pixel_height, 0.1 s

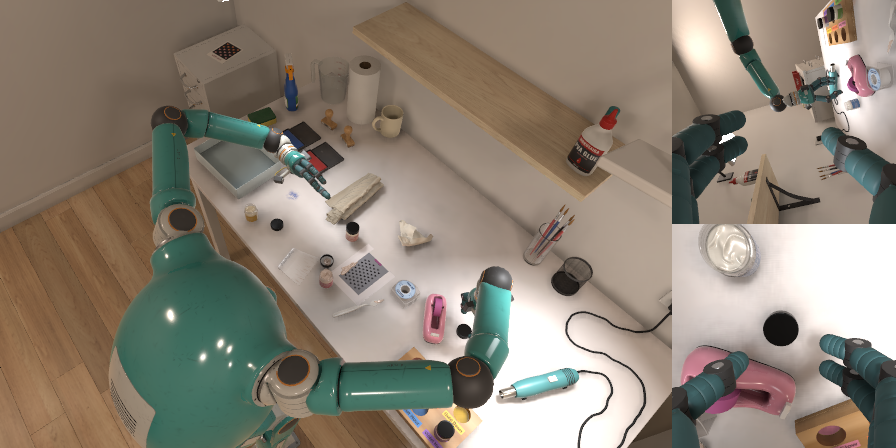R 397 1223 521, 0 100 -1, 25 0 -97, 57, tips 0 -37 145, 12 36 147, -12 37 146. L -11 1048 836, 63 0 -77, 26 94 21, 60, tips 0 39 145, 12 -38 146, -12 -38 146. Base. Camera 1305, 2 82 57, 100 -3 0

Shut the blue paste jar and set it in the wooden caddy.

R466325046500500500501t500499500i500500500m500500500 L322188258500500500499t500500500i500500500m500500500 B500500500
